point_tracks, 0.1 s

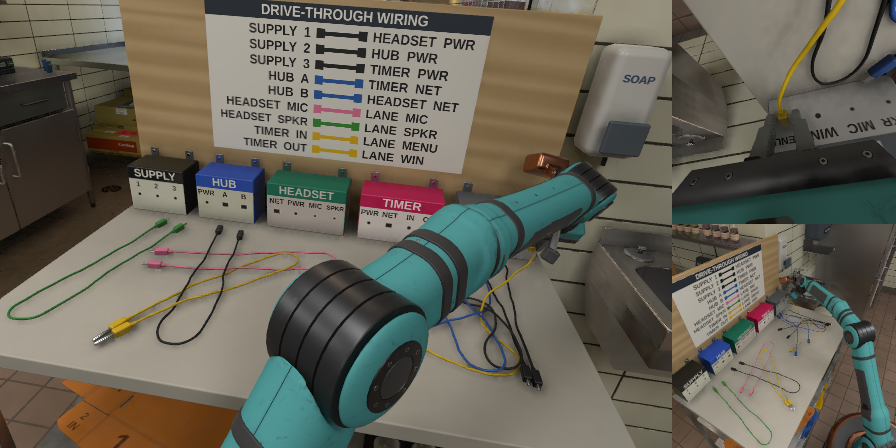R 424 44 931, 4 43 90, -99 -12 10, 23. Base. Camera 490, 6 -89 -46
0: (554.1, 218.8, 0.823)
1: (541.2, 244.6, 0.929)
2: (520.8, 242.1, 0.933)
base: (0.000, 0.000, 0.000)

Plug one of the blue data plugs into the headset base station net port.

0: (556.4, 210.9, 0.807)
1: (543.2, 238.2, 0.912)
2: (522.4, 235.5, 0.917)
